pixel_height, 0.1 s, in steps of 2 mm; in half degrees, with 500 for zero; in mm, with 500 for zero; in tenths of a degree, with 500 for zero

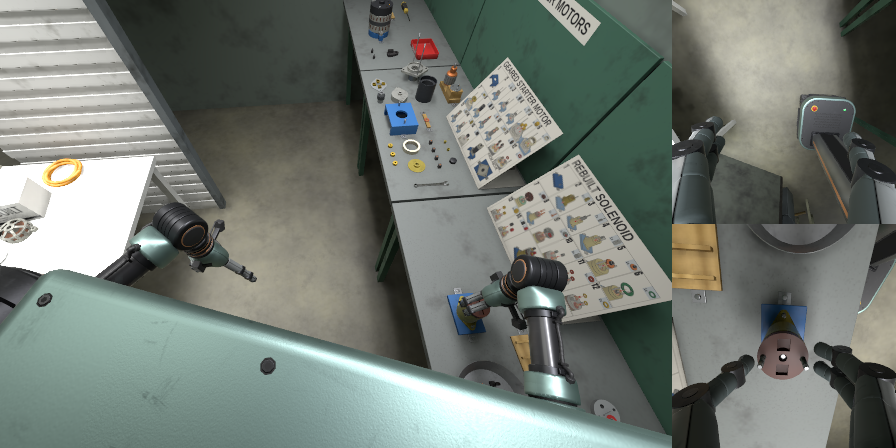R 389 751 186, -2 100 0, -98 -2 -20, 65, tips 0 -41 145, 12 40 147, -12 41 147. L -288 681 255, 0 100 0, 97 0 -25, 126, tips 0 75 145, 12 -74 147, -12 -74 147. Base. Camera 1660, 0 86 50, 100 0 0

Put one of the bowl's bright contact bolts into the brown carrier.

R483303462500500500477t500512500i500488500m500488500 L224270490 B500500500
